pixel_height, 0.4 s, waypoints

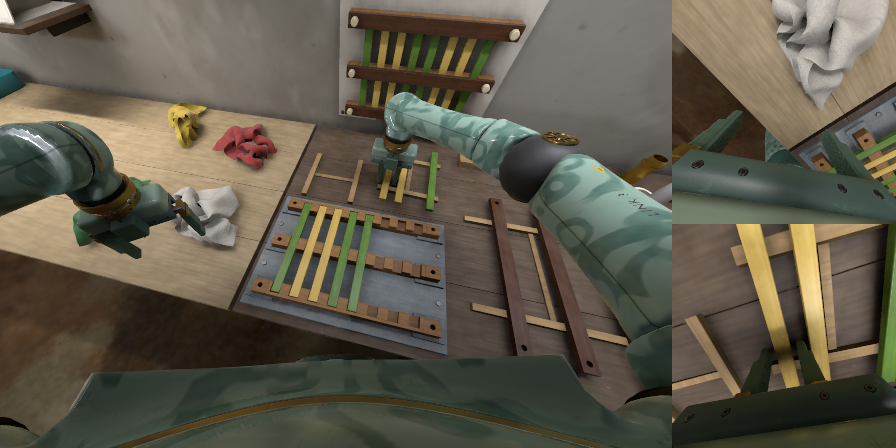R 155 498 481, 1 100 0, 96 -1 -29, 35. L -333 391 213, 0 100 0, 91 0 42, 110. Base. Camera 519, 0 84 54, 100 0 0

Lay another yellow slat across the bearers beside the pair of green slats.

R386178022501500500465 L167239128 B500500500
